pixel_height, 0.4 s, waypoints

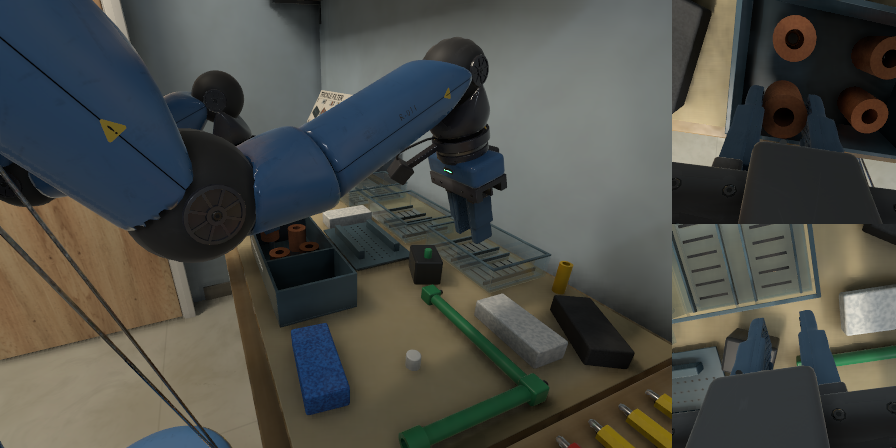R 200 223 459, 29 95 11, 36 0 -93, 26. L -130 257 571, 22 97 9, 37 0 -93, 33. Base. Camera 347, -1 42 91, 100 2 0

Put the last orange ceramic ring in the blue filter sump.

R568249093502500495500 L267220090500500500467 B500500500
